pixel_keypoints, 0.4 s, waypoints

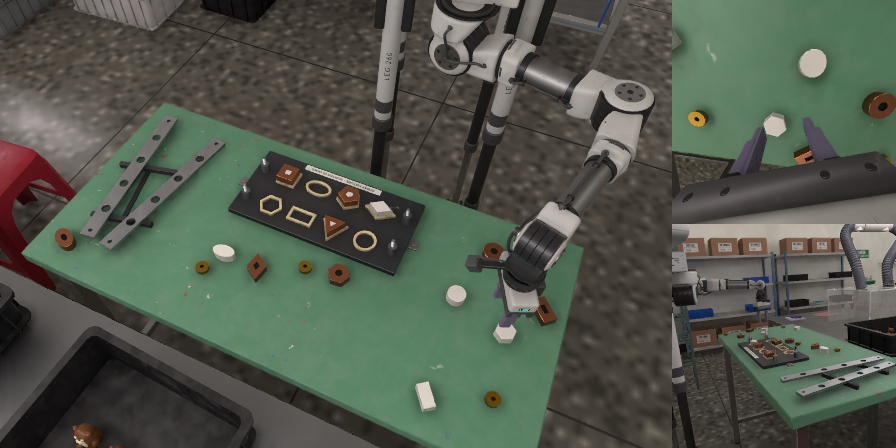R 324 162 1043, -1 57 82, 2 -82 57, 51. Base. Camera 1023, 0 -58 -81

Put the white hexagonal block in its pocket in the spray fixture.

R689606515675674514669624513 B500500500
